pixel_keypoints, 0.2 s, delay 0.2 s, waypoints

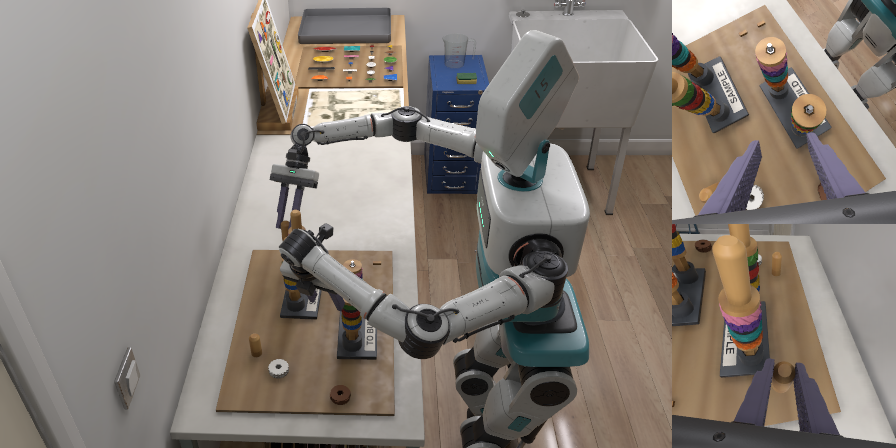R -142 5 1925, -18 98 0, -95 -17 27, 26. L -22 179 1600, 21 51 84, 90 23 -37, 61. Base. Camera 1335, -4 -78 -62

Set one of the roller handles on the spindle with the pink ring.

R466421495465484497458483492 L468586504493621510463613502 B500500500
